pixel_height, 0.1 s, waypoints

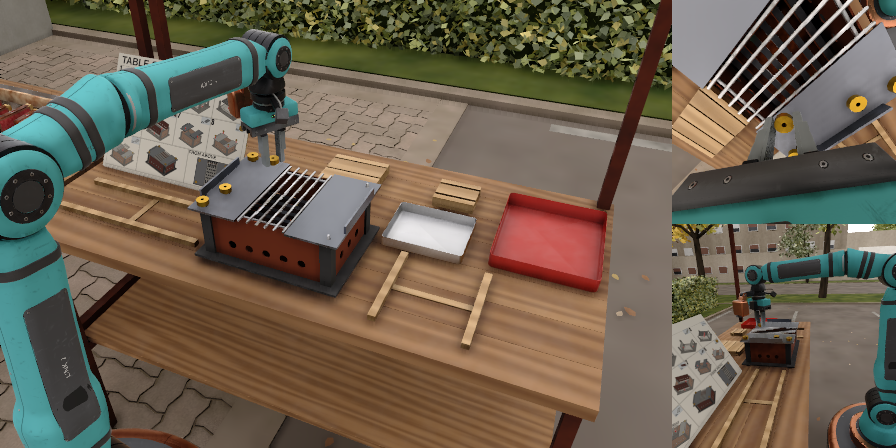R -135 611 1085, 1 100 -1, -81 0 -59, 25. Base. Camera 796, 0 59 81, 100 0 0

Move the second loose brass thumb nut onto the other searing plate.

R251156181501535501475 B500500500
